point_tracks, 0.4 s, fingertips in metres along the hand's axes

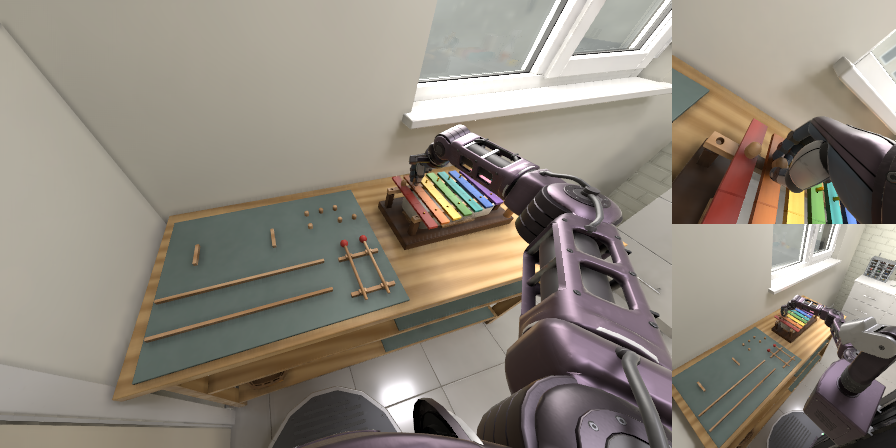R 250 -137 705, 0 67 74, -2 -74 67, 8, tips 12 29 104, 20 48 105, 5 50 105, -8 36 47, -18 36 43. Base. Head -13 47. Camera 552, 0 -68 -74
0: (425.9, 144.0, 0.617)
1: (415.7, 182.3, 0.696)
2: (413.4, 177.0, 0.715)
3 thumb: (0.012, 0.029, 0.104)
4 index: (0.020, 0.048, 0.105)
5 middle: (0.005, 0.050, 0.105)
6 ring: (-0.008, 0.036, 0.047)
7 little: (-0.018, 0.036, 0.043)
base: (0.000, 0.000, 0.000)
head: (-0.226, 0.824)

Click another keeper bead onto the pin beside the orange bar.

0: (425.5, 144.8, 0.618)
1: (415.6, 183.5, 0.696)
2: (412.9, 177.2, 0.718)
3 thumb: (0.012, 0.025, 0.104)
4 index: (0.020, 0.051, 0.105)
5 middle: (0.005, 0.053, 0.105)
6 ring: (-0.009, 0.035, 0.048)
7 little: (-0.018, 0.036, 0.042)
head: (-0.225, 0.824)
